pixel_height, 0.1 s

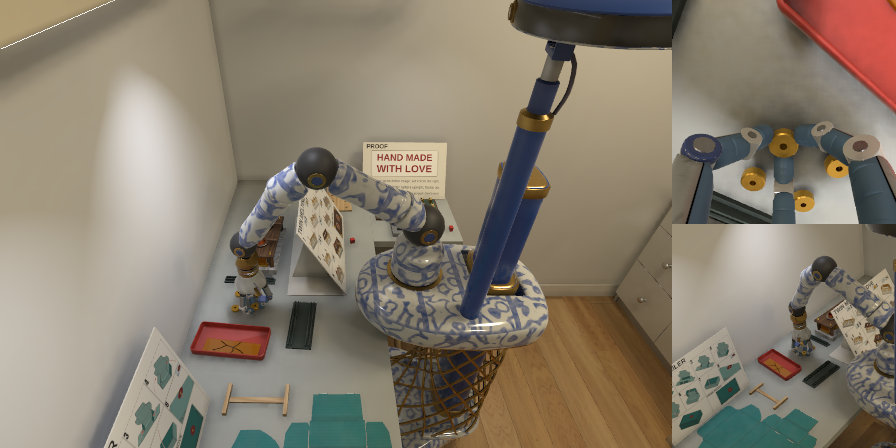R -238 970 816, 1 100 0, -100 1 -3, 20, tips 0 -19 146, 16 9 146, -15 9 146. Base. Camera 993, 1 62 78, 100 -1 0

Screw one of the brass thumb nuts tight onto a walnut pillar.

R253296058500488500485t500506497i494496497m506497498 B500500500
